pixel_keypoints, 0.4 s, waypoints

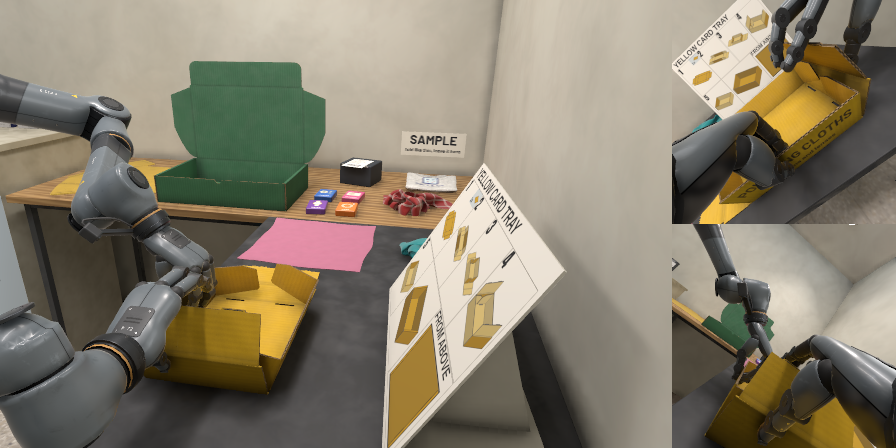R -223 135 623, 12 35 93, 14 -93 34, 92, tips 17 -9 123, 28 97 126, 6 102 125, -18 102 121. L -251 141 770, -1 94 35, -97 -9 21, 0, tips 17 -38 123, 24 -52 123, 6 -52 123, -13 -51 120. Base. Camera 444, 1 -93 -35

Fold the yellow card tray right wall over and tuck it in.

R291622504329706504349589502t500503501i500504498m500500500r500500500 L345528503347624502358626503t503476490i499517492m500503499r500502499 B500500500
